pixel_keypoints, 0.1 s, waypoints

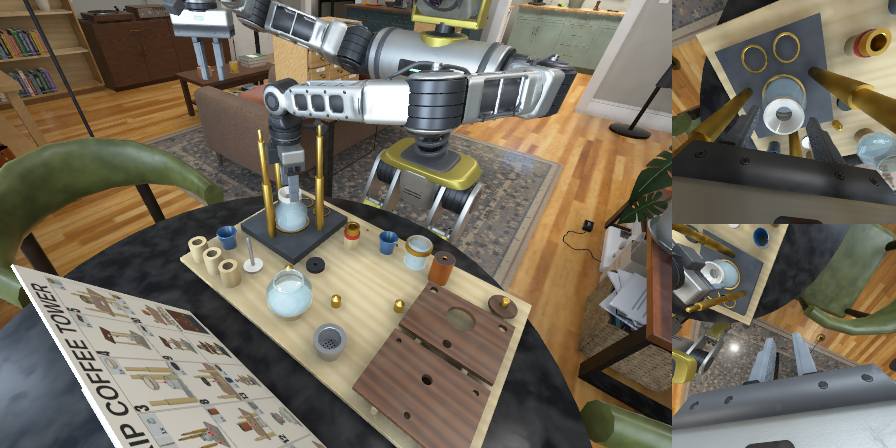R -274 -337 692, -4 77 64, -100 -2 -4, 24. L -110 -85 732, -4 77 64, 37 61 -71, 66. Base. Camera 1296, 4 -77 -64

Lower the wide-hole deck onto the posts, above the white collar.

R365178500388275500368274500 L448336444457429448447401452 B500500500
